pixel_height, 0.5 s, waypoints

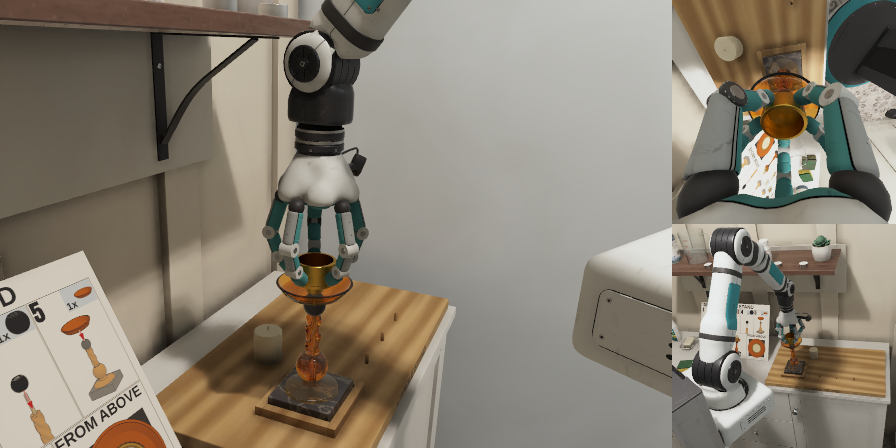R -16 273 676, 0 100 0, 9 0 -100, 48, tips 0 -32 146, 31 -10 146, 19 26 146, -19 26 147, -31 -10 146. Camera 502, 1 30 95, 100 -4 0

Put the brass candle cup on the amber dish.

R315266227500621500485t500510497i488503496m492489495r509488494l511502496
